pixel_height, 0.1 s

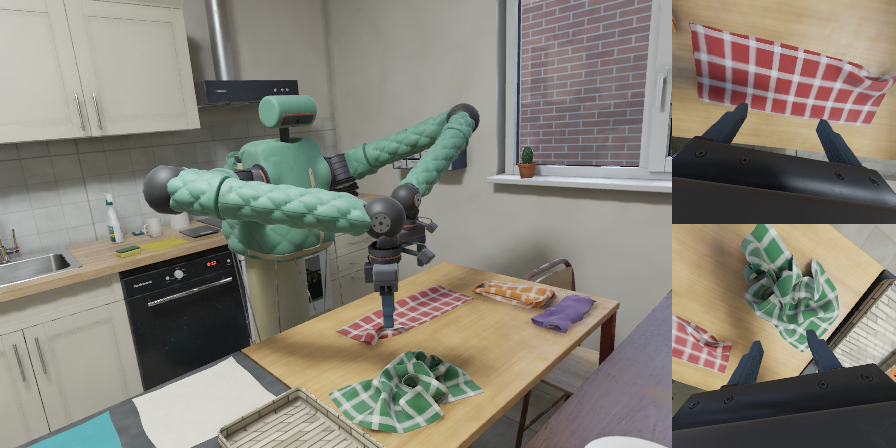R 79 399 832, 0 100 0, -16 0 -99, 61. L 182 436 1224, -1 100 1, -82 -1 -58, 96. Base. Camera 707, -2 23 97, 100 8 0

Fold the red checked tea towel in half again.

R389313311500495500500 L404266272499493498500
